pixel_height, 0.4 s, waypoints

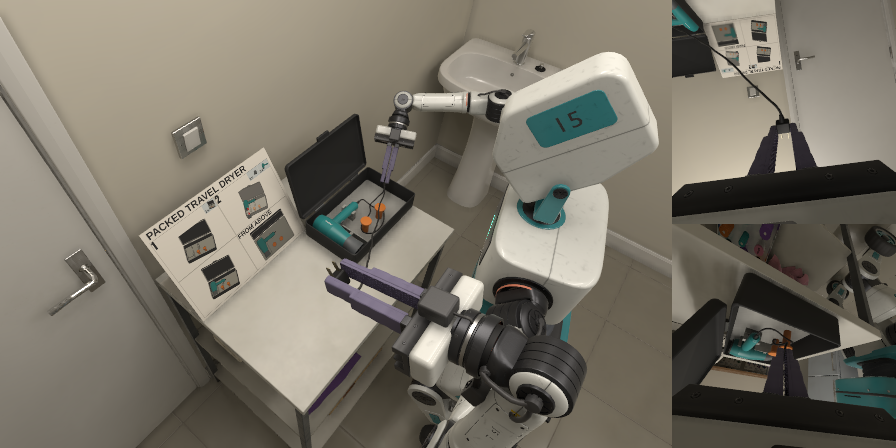R 182 1006 1003, -22 61 -76, 96 1 -27, 3. L 19 491 305, -78 24 58, -60 -1 -80, 23. Base. Camera 1106, 2 78 63, 100 -2 0

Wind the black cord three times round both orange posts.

R386187060519501494497 L341277614500500500477 B500500500
